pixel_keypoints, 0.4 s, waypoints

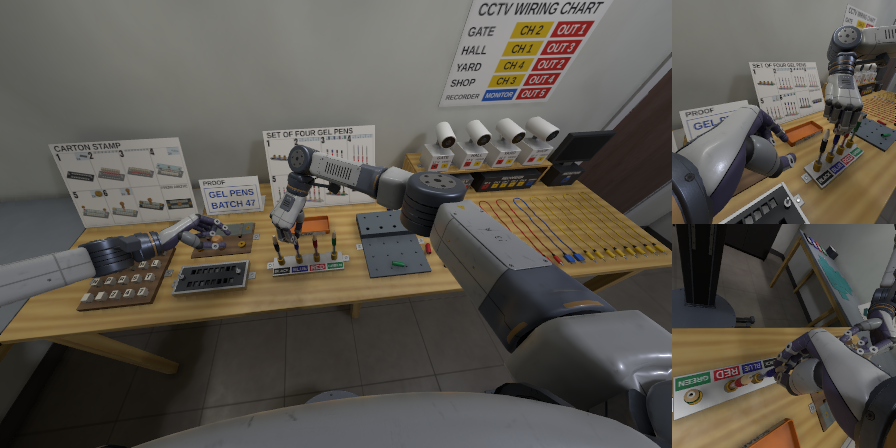R -121 39 657, 1 66 75, -58 62 -53, 1, tips 14 39 124, 25 56 126, 6 54 124, -10 40 59, -21 40 54. L -305 38 607, 72 36 59, -13 91 -40, 10, tips 15 -29 124, 15 -64 125, 7 -44 74, -10 -40 66, -21 -39 60. Base. Head -7 49. Camera 656, 0 -66 -75

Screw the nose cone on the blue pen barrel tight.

R452475499461518491457519506t502518493i497489496m500493496r500501497l500501498 L337495500386529497390510503t500500500i500500500m500500499l500500500 B500500500
